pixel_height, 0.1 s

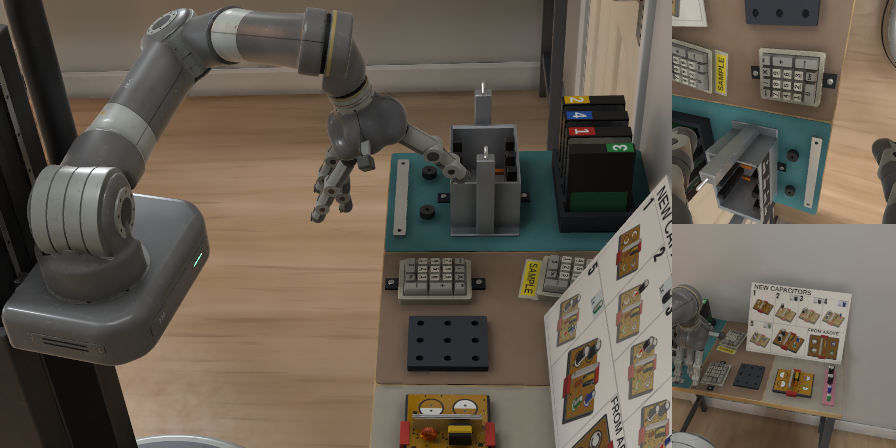R 20 994 1318, 32 94 10, -94 31 10, 152, tips 0 -90 177, 30 125 157, 0 91 178, -30 124 157. Camera 1180, -5 63 78, 100 7 0

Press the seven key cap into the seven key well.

R391181196502500492500t500497499i500500500m500499500r500499500
